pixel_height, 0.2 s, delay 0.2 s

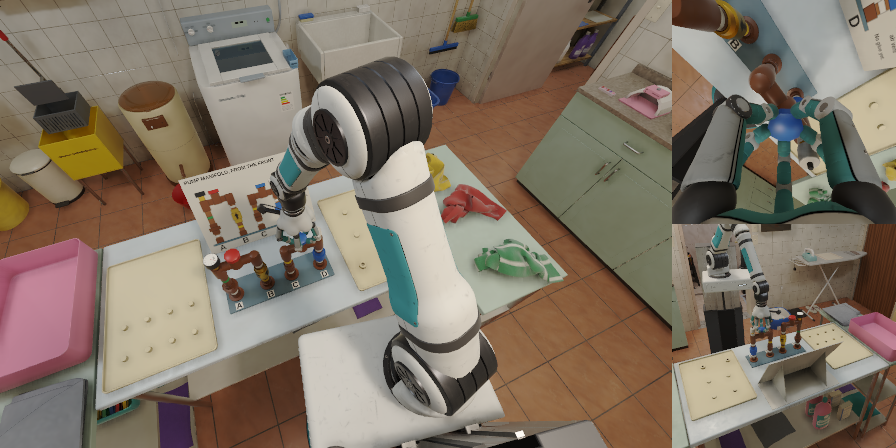R -110 753 468, 0 100 0, 93 0 38, 37, tips 0 -25 145, 25 -7 146, 15 23 145, -15 21 145, -22 -8 145. Base. Camera 978, 0 82 57, 100 0 0

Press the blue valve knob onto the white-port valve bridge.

R299238224500500500488t500499500i500500501m500500501r500500501l500500501
